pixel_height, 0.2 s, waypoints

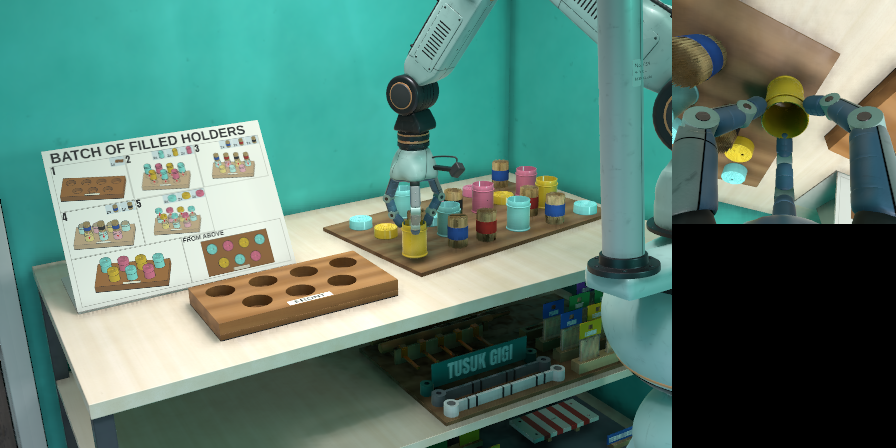R 125 522 1501, 0 100 1, -89 0 -46, 41, tips 0 -27 146, 25 15 146, -25 15 146. Base. Camera 602, -2 33 95, 100 5 0

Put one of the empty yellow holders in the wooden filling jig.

R413206111500500500485t500510496i488493495m513492495 B500500500
